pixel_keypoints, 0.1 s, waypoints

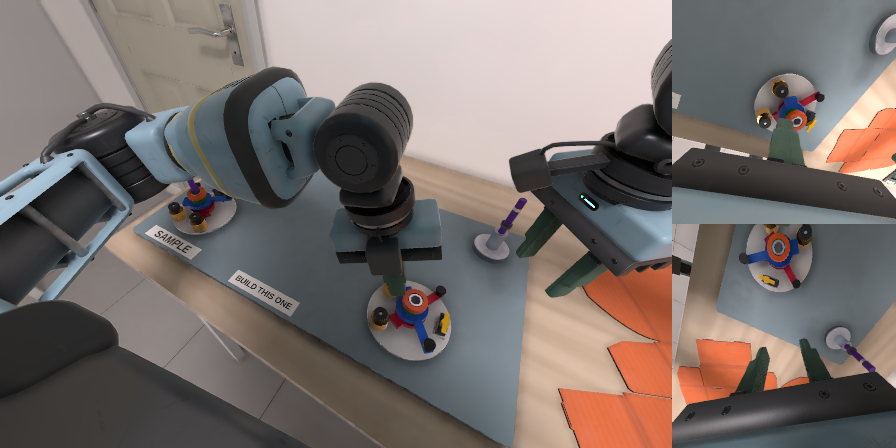R 241 50 314, 1 68 74, -17 -73 67, 43. L 81 80 359, 27 73 62, 95 -8 -31, 0. Base. Head 22 47. Camera 414, 0 -68 -73

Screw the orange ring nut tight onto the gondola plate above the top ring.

R654482601628618579600554567 L504499610548587564533600546 B500500500 E499500
